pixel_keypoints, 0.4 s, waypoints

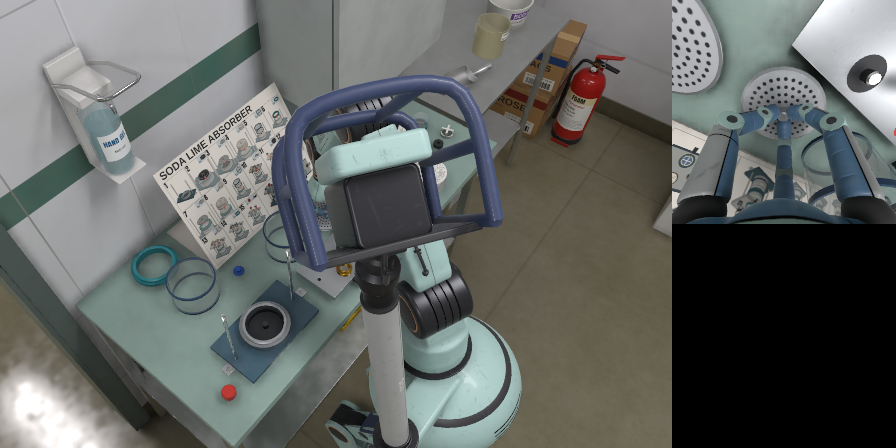R -30 -34 1590, -1 59 80, -49 70 -52, 8, tips 0 -14 146, 10 6 146, -9 6 146. Base. Camera 1283, 0 -60 -80

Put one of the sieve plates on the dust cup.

R490414457492456458489464461t500513494i485491490m515489490
